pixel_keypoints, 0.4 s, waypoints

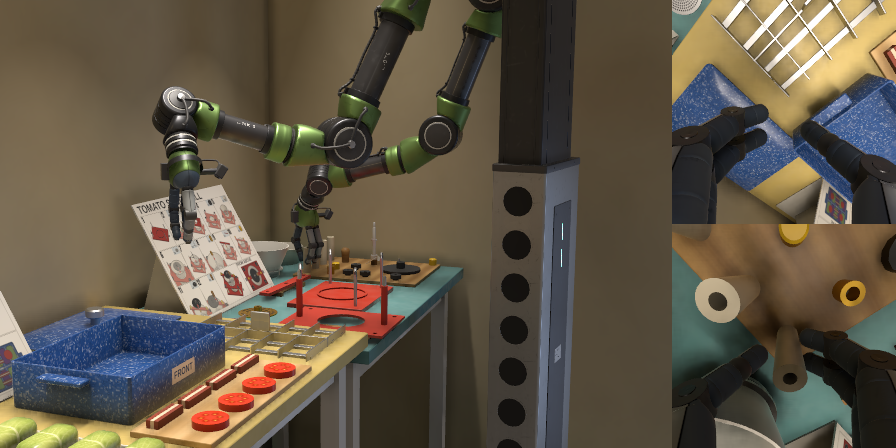R -82 92 2465, 1 99 16, 60 12 -79, 27, tips 0 -22 145, 12 21 146, -12 21 146. L -283 17 1672, 0 99 16, 36 15 -92, 27, tips 0 23 145, 12 -21 147, -12 -21 147. Base. Camera 536, 0 -99 -16

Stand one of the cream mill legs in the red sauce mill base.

R469489500466551499473554502t500503500i500496500m500496500 L348417500t500500501i500500500m500500500 B500500500
